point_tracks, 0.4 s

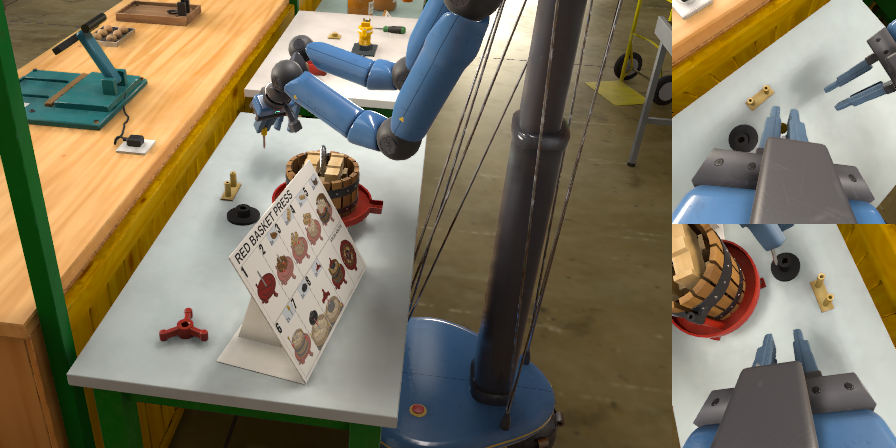R -142 -269 2012, -22 97 -7, -95 -19 26, 28. L -191 -255 1894, -35 40 85, 85 -25 46, 13. Base. Camera 1761, 3 -85 -53
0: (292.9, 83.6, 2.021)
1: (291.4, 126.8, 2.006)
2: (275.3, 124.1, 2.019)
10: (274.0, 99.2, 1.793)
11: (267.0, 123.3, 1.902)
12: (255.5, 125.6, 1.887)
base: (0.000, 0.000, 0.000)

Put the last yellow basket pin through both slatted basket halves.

10: (306.4, 97.0, 1.782)
11: (302.1, 121.1, 1.893)
12: (294.5, 121.8, 1.888)
